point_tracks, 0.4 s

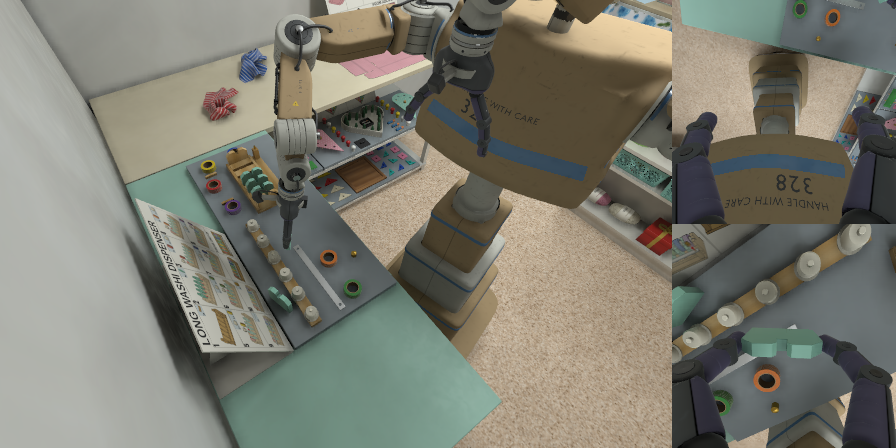R -128 17 928, -16 61 77, -2 -79 62, 66, tips 0 -43 146, 0 39 146. L 192 -165 624, 0 61 80, -75 -52 40, 126, tips 0 75 146, 0 -74 147. Base. Camera 1675, 0 -61 -80
0: (289.2, 199.0, 0.835)
1: (285.3, 242.8, 0.901)
2: (287.3, 216.7, 0.954)
3: (0.000, -0.043, 0.146)
4: (0.000, 0.039, 0.146)
10: (463.1, 64.5, 0.529)
11: (409.0, 113.4, 0.653)
12: (481.5, 148.1, 0.595)
13: (0.000, 0.075, 0.146)
14: (0.000, -0.074, 0.147)
base: (0.000, 0.000, 0.000)

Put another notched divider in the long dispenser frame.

0: (269.2, 166.1, 0.873)
1: (264.2, 206.2, 0.949)
2: (274.0, 187.7, 0.991)
3: (0.000, -0.025, 0.143)
4: (0.000, 0.015, 0.141)
10: (463.4, 64.6, 0.528)
11: (409.2, 113.5, 0.653)
12: (481.7, 148.3, 0.595)
